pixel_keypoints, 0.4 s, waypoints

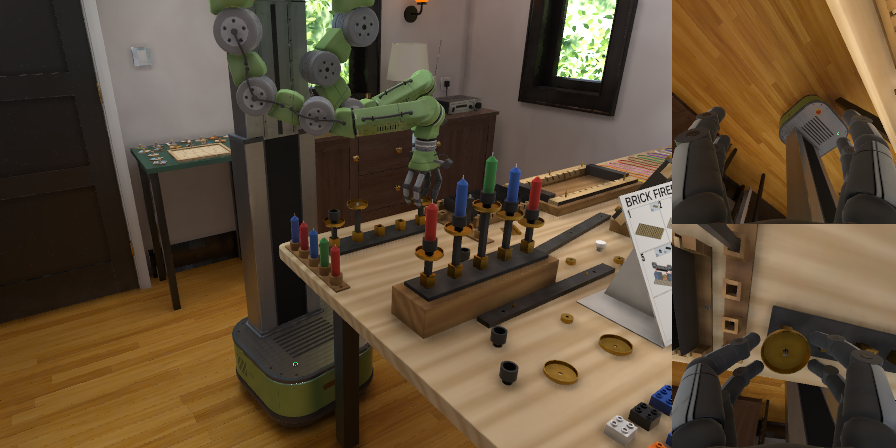R 256 -77 1440, 1 92 39, -71 28 -65, 54, tips 19 -34 146, 18 36 147, -18 36 147, -18 -33 147. L 304 -253 1766, 2 92 40, -13 39 -91, 126, tips 18 74 147, 18 -74 147, -18 -74 147, -18 74 147. Base. Camera 599, -2 -92 -40

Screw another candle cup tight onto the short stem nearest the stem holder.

R587396495593449497576460493t499498500i500499500m500499500r500498500 L583347500 B500500500
